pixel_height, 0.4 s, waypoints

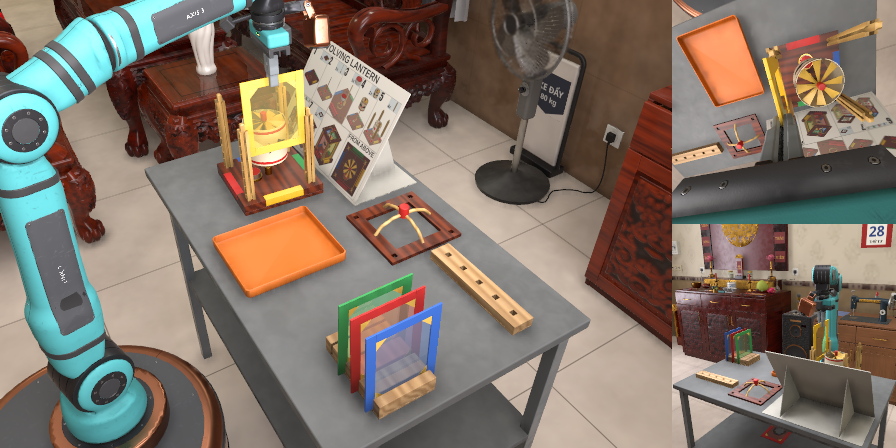R -144 594 1234, 0 100 -1, -45 0 89, 2. Base. Camera 918, -1 63 78, 100 1 0

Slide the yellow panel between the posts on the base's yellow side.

R273105261500500500498 B500500500
